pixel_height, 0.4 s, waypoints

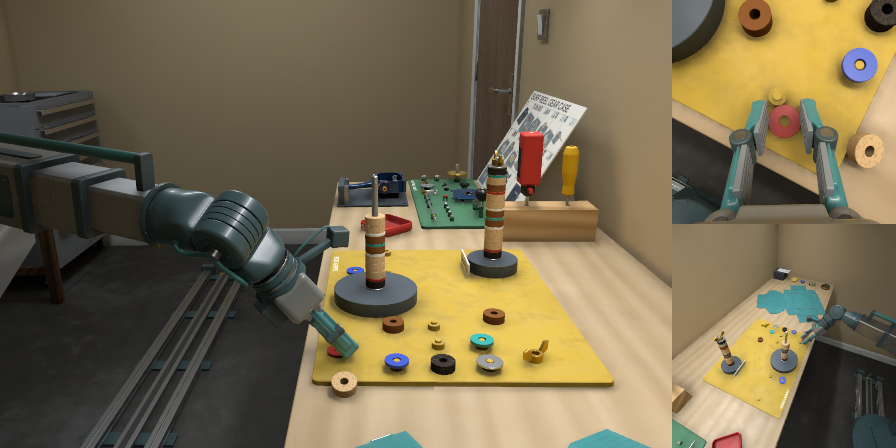R -6 395 722, 54 80 26, 44 0 -90, 29. Base. Camera 424, -1 30 95, 100 3 0

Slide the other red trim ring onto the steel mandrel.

R346233157500523501492 B500500500
